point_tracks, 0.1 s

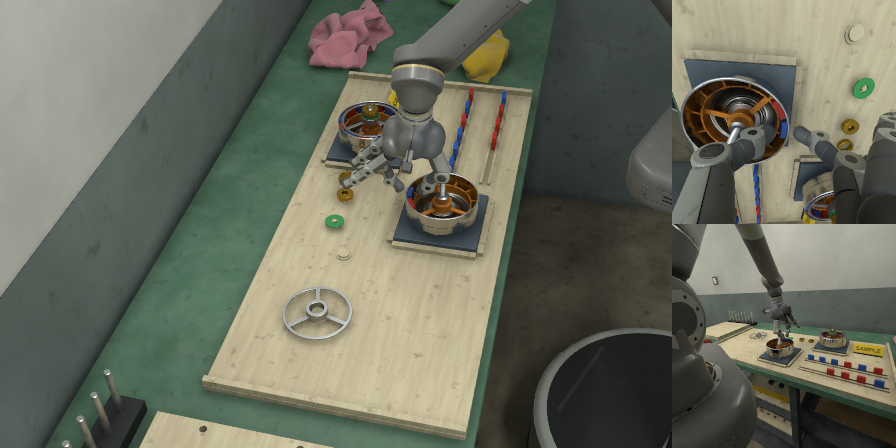R 143 -75 1671, 2 65 76, -97 -18 18, 23, tips 0 -24 176, 30 119 162, 0 22 178, -30 117 164. Camera 1174, -6 -74 -67
0: (412.8, 138.3, 1.580)
1: (420.7, 185.7, 1.667)
2: (398.8, 181.8, 1.675)
3: (0.000, -0.024, 0.176)
4: (0.030, 0.119, 0.162)
5: (0.000, 0.022, 0.178)
6: (-0.030, 0.117, 0.164)

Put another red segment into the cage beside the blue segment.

0: (414.1, 131.0, 1.574)
1: (422.0, 179.1, 1.661)
2: (399.0, 175.1, 1.669)
3: (0.000, -0.026, 0.176)
4: (0.030, 0.123, 0.159)
5: (0.000, 0.023, 0.178)
6: (-0.030, 0.124, 0.158)
